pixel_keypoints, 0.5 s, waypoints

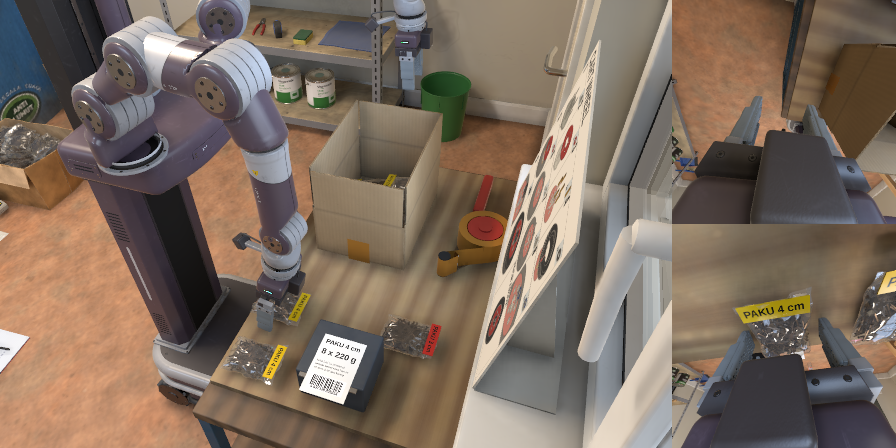R -116 157 1097, -13 65 75, -36 67 -65, 93. L 179 -345 1308, 12 73 67, -36 66 -66, 60. Base. Camera 896, -6 -72 -69

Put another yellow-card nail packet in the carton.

R443564500450590496430646505 L573206500 B500500500
